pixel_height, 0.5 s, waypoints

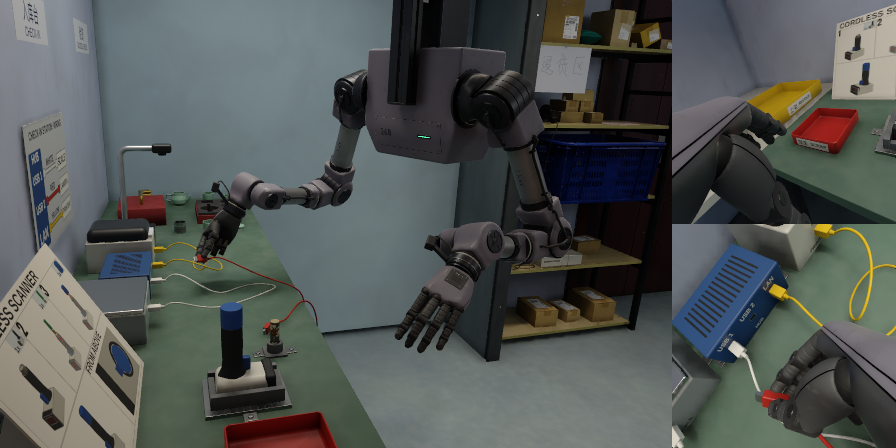R -337 470 1320, -17 57 -80, -57 61 55, 5, tips 15 36 124, 21 55 126, 5 56 125, -12 43 56, -28 41 51. L 150 429 843, -45 88 -13, 34 30 89, 96, tips 15 12 123, 26 -105 124, 5 -106 125, -16 -106 122, -40 -102 103. Base. Camera 569, 1 27 96, 100 -3 0

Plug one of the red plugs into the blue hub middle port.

R197254096475516471495t506536481i498478489m500484491r500500500l500500500 L411331140500500500500t500500500
